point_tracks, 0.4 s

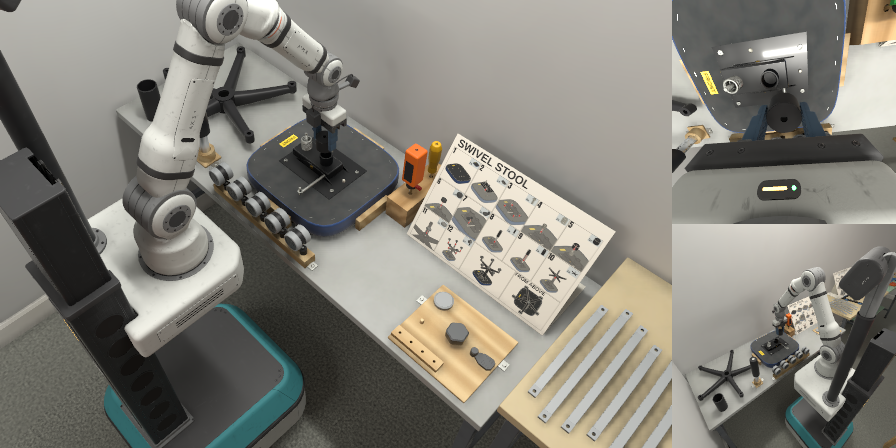R -28 -212 1543, 0 62 78, 67 58 -46, 45. Base. Camera 1965, 0 -62 -79
0: (323.1, 102.2, 1.449)
1: (315.5, 132.7, 1.558)
2: (332.5, 145.8, 1.528)
base: (0.000, 0.000, 0.000)

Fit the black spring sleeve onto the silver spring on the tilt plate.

0: (304.5, 86.3, 1.519)
1: (299.1, 117.4, 1.625)
2: (313.2, 127.5, 1.601)
